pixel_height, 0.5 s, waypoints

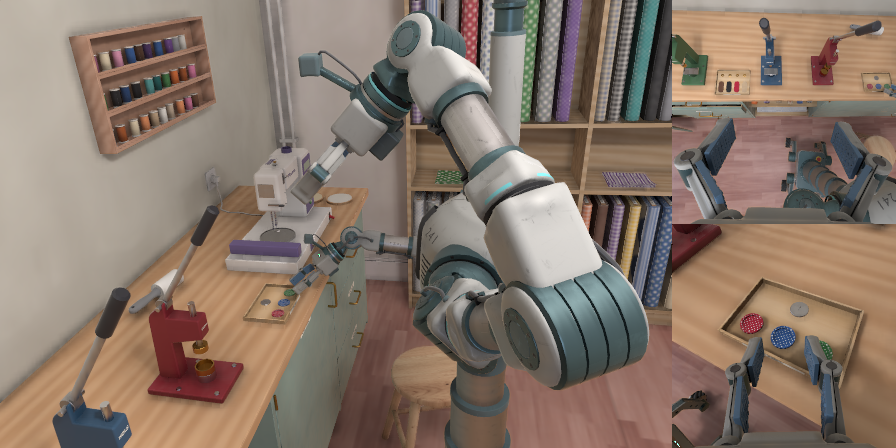R -175 819 1355, -81 55 -22, -26 1 97, 44. L -48 237 647, -65 73 21, 28 -2 96, 96. Base. Camera 881, -3 42 91, 100 7 0

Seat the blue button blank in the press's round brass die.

R283296028500500500500 L311181644 B500500500
